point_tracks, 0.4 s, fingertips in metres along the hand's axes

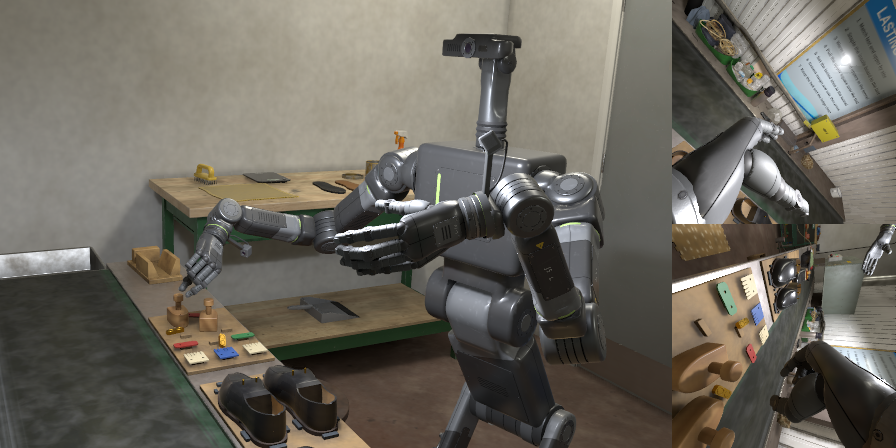R -346 152 1696, -66 73 -20, 48 20 -85, 18, tips 15 24 124, 15 70 126, 6 43 74, -10 40 66, -22 39 59. L 39 -1 1033, -84 -5 54, 50 -46 73, 96, tips 15 12 123, 21 -106 124, 4 -106 125, -13 -107 122, -28 -104 102. Base. Camera 688, 4 -97 -24
0: (221.7, 250.4, 1.720)
1: (183.8, 286.1, 1.712)
2: (188.8, 290.6, 1.679)
3 thumb: (0.015, 0.024, 0.124)
4 index: (0.015, 0.070, 0.126)
5 middle: (0.006, 0.043, 0.074)
6 ring: (-0.010, 0.040, 0.066)
7 little: (-0.022, 0.039, 0.059)
10: (440.5, 226.6, 0.968)
11: (381.4, 204.4, 1.076)
12: (342.7, 241.8, 0.991)
13 thumb: (0.015, 0.012, 0.123)
14 index: (0.021, -0.106, 0.124)
15 middle: (0.004, -0.106, 0.125)
16 ring: (-0.013, -0.107, 0.122)
17 little: (-0.028, -0.104, 0.102)
base: (0.000, 0.000, 0.000)

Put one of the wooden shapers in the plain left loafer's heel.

0: (220.9, 249.8, 1.726)
1: (182.8, 285.0, 1.720)
2: (188.4, 290.1, 1.683)
3 thumb: (0.015, 0.019, 0.124)
4 index: (0.016, 0.075, 0.126)
10: (440.5, 226.7, 0.968)
11: (381.4, 204.4, 1.076)
12: (342.7, 241.9, 0.991)
